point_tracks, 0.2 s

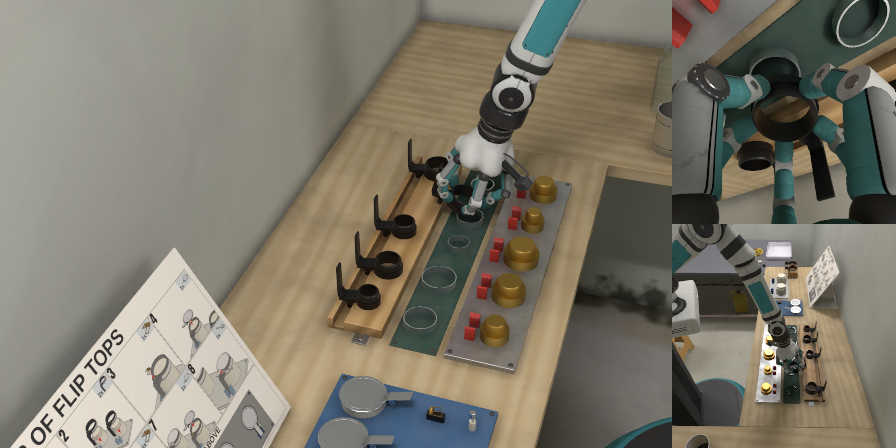R 235 -53 1689, -21 68 70, -92 -39 10, 50, tips 0 -32 146, 32 -10 146, 20 27 146, -19 27 147, -31 -10 146. Camera 1834, -4 -80 -60
0: (487.0, 144.4, 1.605)
1: (483.6, 201.0, 1.686)
2: (447.6, 186.1, 1.693)
3: (0.000, -0.032, 0.146)
4: (0.032, -0.010, 0.146)
5: (0.020, 0.027, 0.146)
6: (-0.019, 0.027, 0.147)
7: (-0.031, -0.010, 0.146)

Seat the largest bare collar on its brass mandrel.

0: (493.7, 137.2, 1.577)
1: (488.4, 194.3, 1.657)
2: (459.1, 183.1, 1.664)
3: (0.000, -0.023, 0.143)
4: (0.019, -0.007, 0.142)
5: (0.012, 0.017, 0.142)
6: (-0.012, 0.017, 0.142)
7: (-0.019, -0.006, 0.141)
